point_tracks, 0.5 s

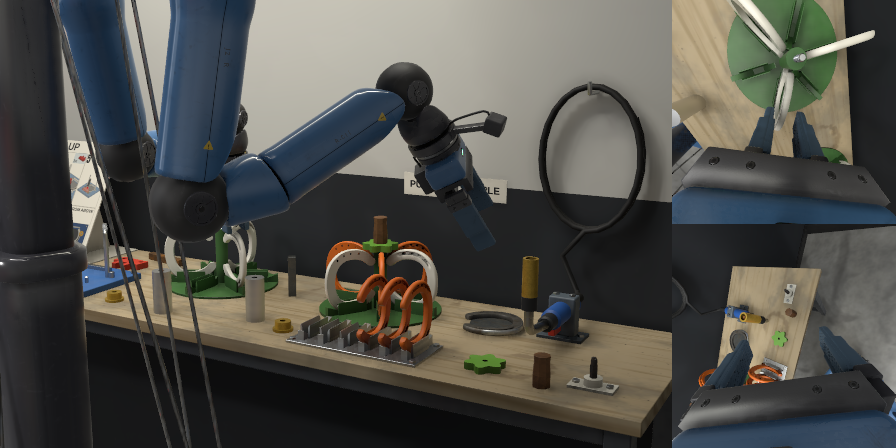R 205 -6 1340, 52 76 40, -11 52 -85, 94. L -204 2 1933, 3 94 34, 85 -21 49, 28. Base. Camera 544, -1 -98 -21
0: (440.3, 151.9, 1.291)
1: (479.8, 198.6, 1.388)
2: (481.6, 240.8, 1.291)
10: (230.2, 167.0, 1.892)
11: (244.9, 221.3, 1.945)
12: (223.6, 226.3, 1.921)
base: (0.000, 0.000, 0.000)

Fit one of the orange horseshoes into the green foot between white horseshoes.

0: (440.1, 151.8, 1.290)
1: (479.6, 198.5, 1.387)
2: (481.4, 240.7, 1.291)
10: (232.6, 164.2, 1.798)
11: (260.4, 208.0, 1.877)
12: (246.5, 222.6, 1.847)
